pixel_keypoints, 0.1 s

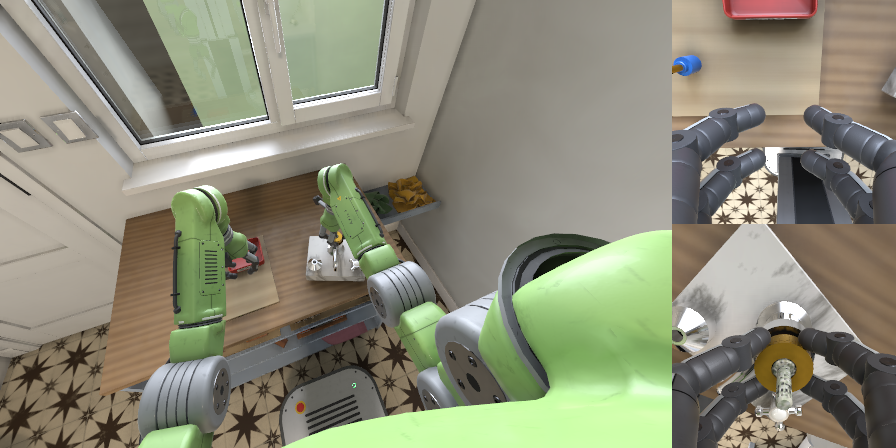R 0 43 816, 0 59 81, 66 -60 44, 18, tips 20 -16 146, 18 18 147, -18 18 146, -18 -18 146. L -260 119 673, 0 59 81, 95 -26 19, 26, tips 18 21 147, 18 -21 147, -18 -21 147, -18 21 147. Base. Camera 804, 0 -59 -81

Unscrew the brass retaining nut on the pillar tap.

R499483498494524496504510501t500499499i500501499m500501499r500500499 L389529500411560499397566501t500500500i500500500m500500500r500500500 B500500500
